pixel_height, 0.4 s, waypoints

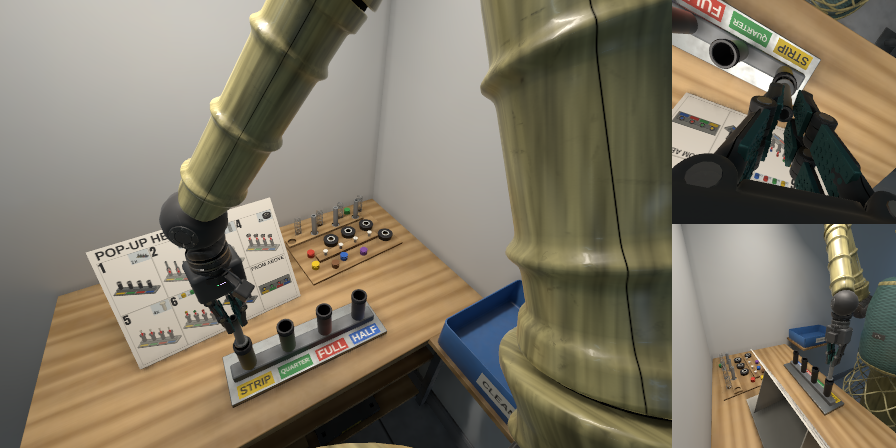R -198 485 328, 0 100 0, -79 0 -61, 13. Base. Camera 712, 0 63 78, 100 0 0

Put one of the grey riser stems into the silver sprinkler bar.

R234323199500500500494 B500500500
